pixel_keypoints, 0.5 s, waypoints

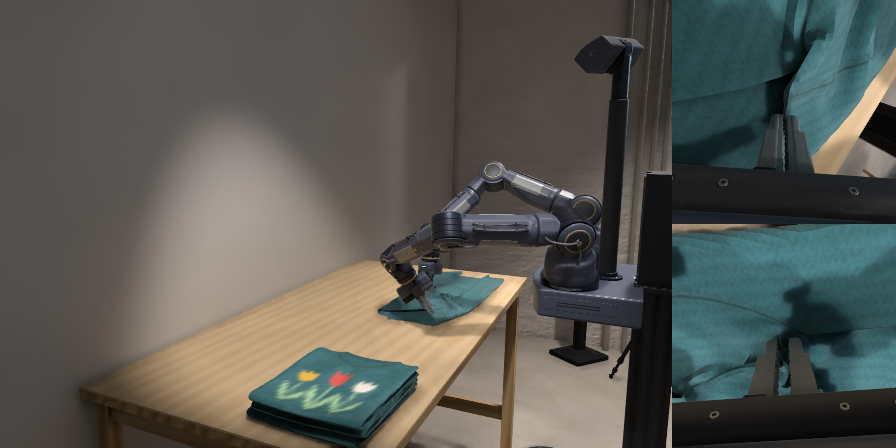R 336 254 2075, -3 99 9, 49 -7 87, 9. L 315 287 1892, 58 80 16, 81 -58 -4, 2. Base. Camera 604, 0 -99 -16

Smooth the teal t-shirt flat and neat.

R592554500590603502592601498 L572586500594626500591630500 B500500500
